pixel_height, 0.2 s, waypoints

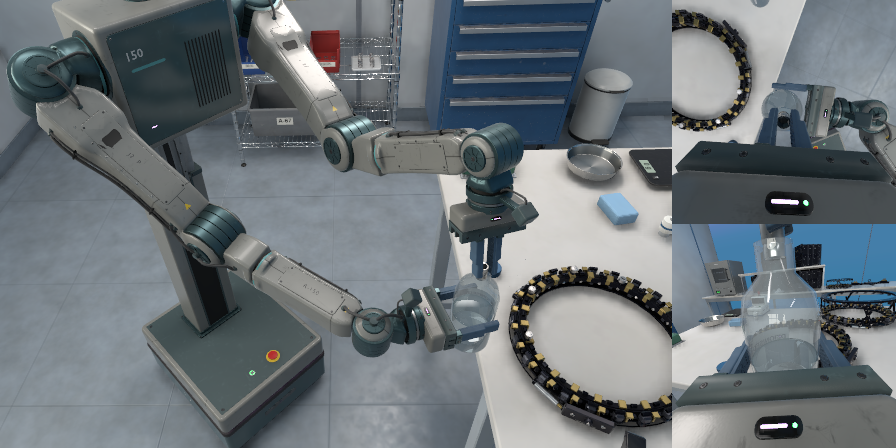R 242 764 582, 97 0 25, 25 0 -97, 78. L 228 645 573, 6 97 -23, -96 0 -27, 16. Camera 933, -2 68 73, 100 3 0

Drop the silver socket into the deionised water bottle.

R479306170500500500490 L484266288500500500514
